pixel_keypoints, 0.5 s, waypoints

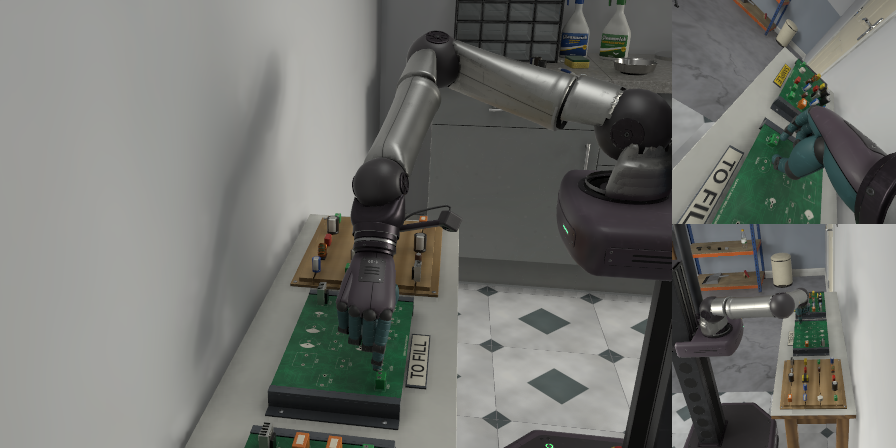R 59 178 942, 0 93 37, -17 36 -92, 14, tips 15 27 124, 16 68 125, 6 43 69, -10 41 63, -21 40 56. Base. Camera 586, -1 -92 -39

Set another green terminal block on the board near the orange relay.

R524475691524568682521584684t500498500i500502500m500501506r500499503l501500503
